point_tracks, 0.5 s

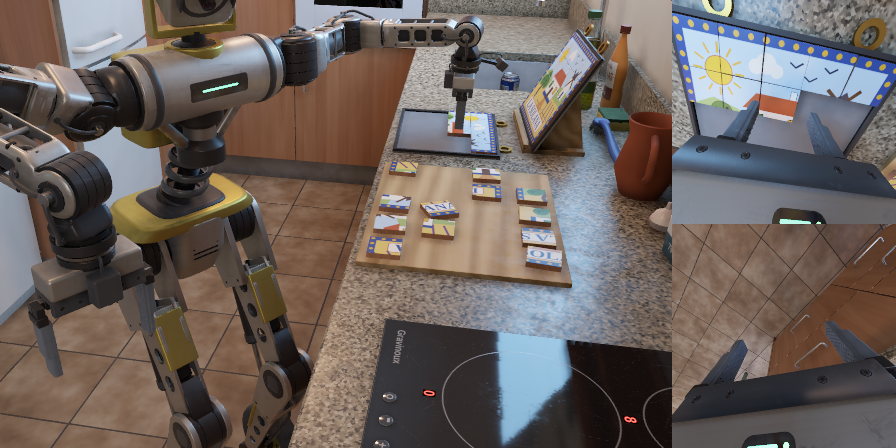R -281 143 817, -1 88 47, 72 -32 62, 110. L 300 -257 1638, 0 84 53, -19 52 -83, 67. Base. Camera 584, 1 -88 -47
0: (86.1, 255.6, 0.760)
1: (49.2, 365.3, 0.777)
2: (149.9, 319.4, 0.857)
10: (463.9, 68.8, 1.574)
11: (458.1, 124.0, 1.602)
12: (459.7, 109.8, 1.675)
base: (0.000, 0.000, 0.000)

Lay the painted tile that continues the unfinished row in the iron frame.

0: (86.1, 255.7, 0.760)
1: (49.1, 365.3, 0.776)
2: (149.9, 319.5, 0.857)
10: (450.4, 76.5, 1.463)
11: (438.3, 134.8, 1.493)
12: (454.4, 121.7, 1.556)
